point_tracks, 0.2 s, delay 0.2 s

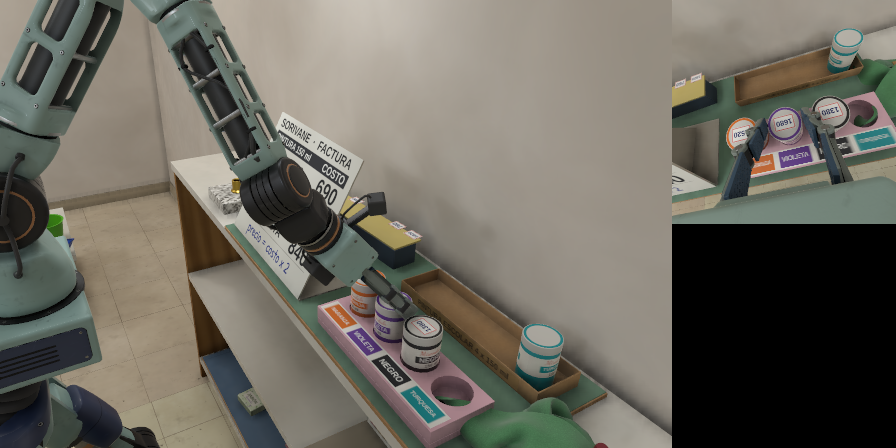R 85 111 840, 56 53 63, 49 40 -77, 60. Base. Camera 597, 1 -89 -46
0: (347.8, 256.4, 0.764)
1: (376.5, 282.3, 0.871)
2: (405.8, 308.5, 0.809)
base: (0.000, 0.000, 0.000)

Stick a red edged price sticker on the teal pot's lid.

0: (361.4, 222.5, 0.772)
1: (384.1, 255.6, 0.879)
2: (414.5, 279.2, 0.818)
